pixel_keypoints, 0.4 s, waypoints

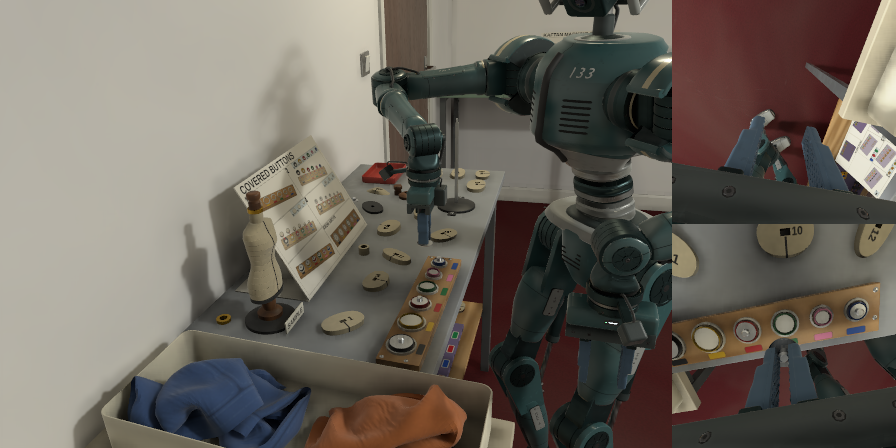R 187 26 1179, 8 91 40, 34 -40 85, 11. L 388 220 814, 8 91 41, -92 -9 38, 40. Base. Camera 661, -8 -91 -40

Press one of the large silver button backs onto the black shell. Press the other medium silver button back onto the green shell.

R589478520588558523590551515 L774619499741718499787729499
